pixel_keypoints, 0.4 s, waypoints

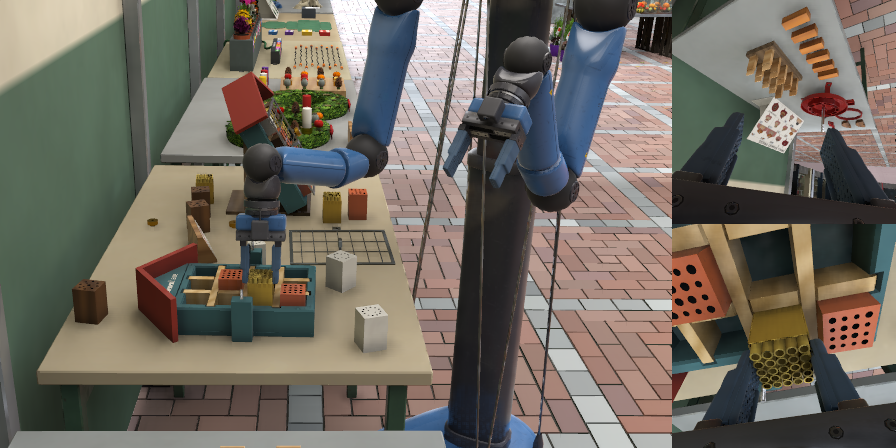R -148 103 1613, -2 99 11, 100 2 2, 48. L 217 -82 1302, -45 85 -27, 79 24 -56, 72. Base. Camera 797, 2 -93 -36

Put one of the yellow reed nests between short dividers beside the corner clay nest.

R425507507408596507439597507 L665329500661430500610413500 B500500500
